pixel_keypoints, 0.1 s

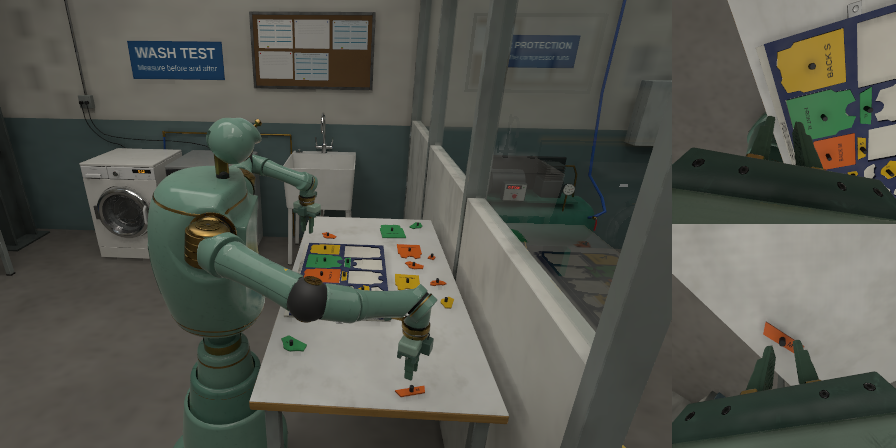R 196 383 1075, -1 92 39, 50 -34 80, 26. L -122 24 1755, -1 92 40, 85 21 -47, 26. Base. Camera 827, 1 -92 -39

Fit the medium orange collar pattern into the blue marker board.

R578668501571732500578715500 L470467500
